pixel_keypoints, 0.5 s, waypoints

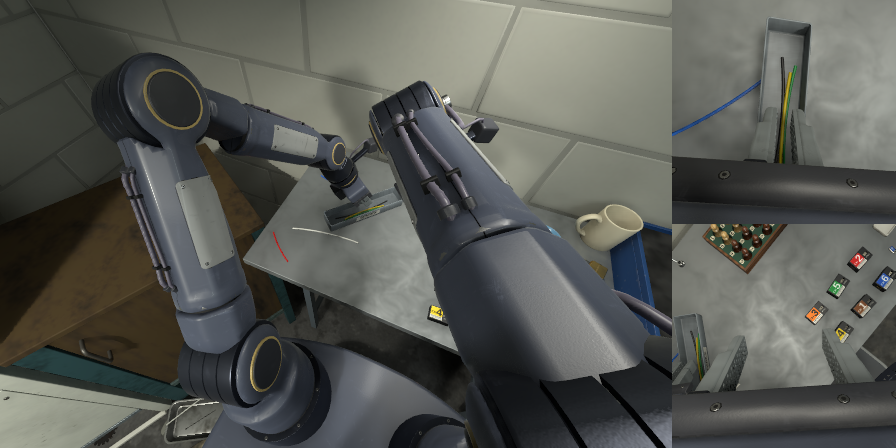R 177 -26 513, 43 40 81, 33 76 -55, 70. L 76 -66 766, 45 35 82, 42 73 -54, 12. Camera 644, 0 -58 -81

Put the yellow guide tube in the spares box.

R586421500 L495400357526458359512427394
